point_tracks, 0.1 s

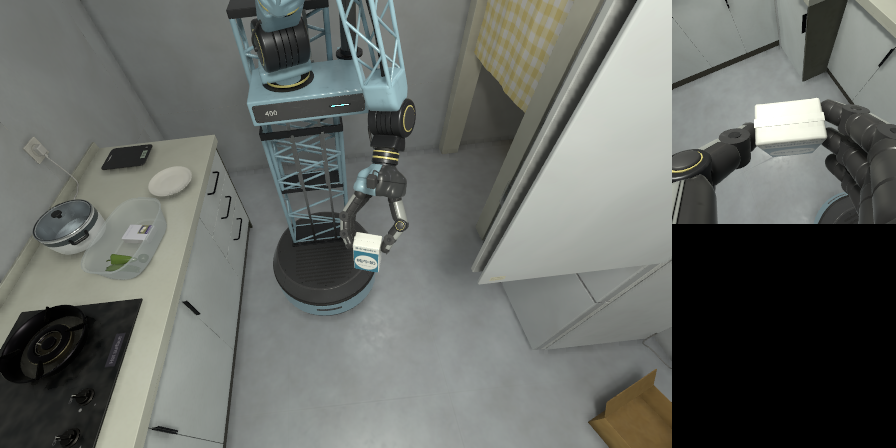R 85 37 740, -14 98 17, -91 -19 37, 58, tips 0 -35 178, 30 42 181, 0 47 181, -30 58 178. Camera 976, -8 -62 -78
0: (379.3, 188.1, 0.719)
1: (387.0, 242.4, 0.725)
2: (355.5, 235.3, 0.754)
3: (0.000, -0.035, 0.178)
4: (0.030, 0.042, 0.181)
5: (0.000, 0.047, 0.181)
6: (-0.030, 0.058, 0.178)

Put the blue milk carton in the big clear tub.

0: (360.3, 204.7, 0.717)
1: (364.9, 258.3, 0.726)
2: (339.9, 251.9, 0.749)
3: (0.000, -0.014, 0.173)
4: (0.030, 0.026, 0.178)
5: (0.000, 0.030, 0.178)
